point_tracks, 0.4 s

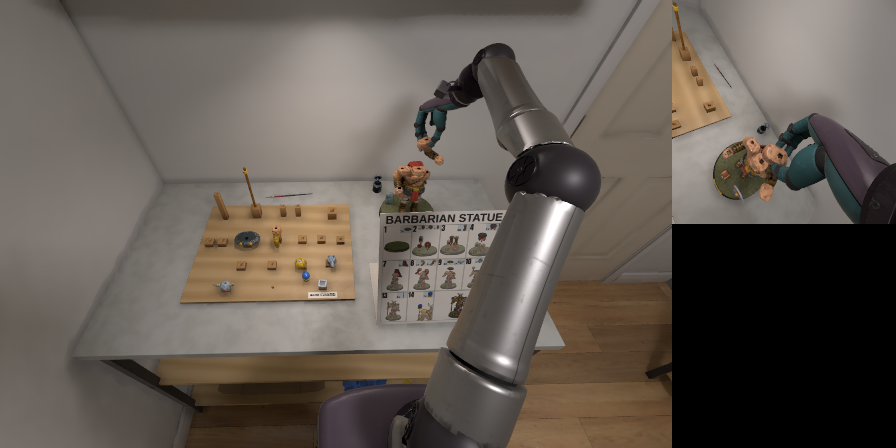R 247 -229 808, 0 73 68, -50 -59 63, 19, tips 15 28 124, 24 63 125, 5 60 125, -10 43 56, -22 42 51. Base. Camera 760, 0 -66 -75
0: (436.4, 92.5, 0.727)
1: (431.4, 141.3, 0.796)
2: (421.3, 135.4, 0.821)
3: (0.015, 0.028, 0.124)
4: (0.024, 0.063, 0.125)
5: (0.005, 0.060, 0.125)
6: (-0.010, 0.043, 0.056)
7: (-0.022, 0.042, 0.051)
base: (0.000, 0.000, 0.000)

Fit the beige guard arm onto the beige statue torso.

0: (456.6, 106.8, 0.768)
1: (441.4, 150.6, 0.842)
2: (437.6, 146.2, 0.859)
3: (0.018, 0.052, 0.116)
4: (0.022, 0.048, 0.120)
5: (0.005, 0.049, 0.120)
